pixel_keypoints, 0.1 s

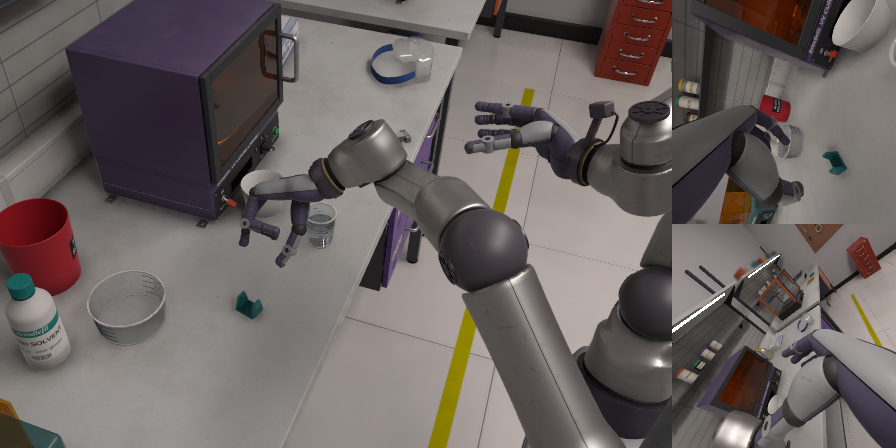R 212 -140 979, -95 -5 31, 29 -51 81, 106, tips 16 -12 136, 28 115 137, 5 116 138, -18 116 134. L -120 39 1073, -36 91 20, 88 41 -26, 32, tips 17 -14 137, 26 -88 138, 6 -36 99, -11 -30 88. Camera 885, 3 -75 -67

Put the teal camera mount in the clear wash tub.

R727359500636384500646334500 L458441542443549534417529533t500501500i501500499m500500501r500500500
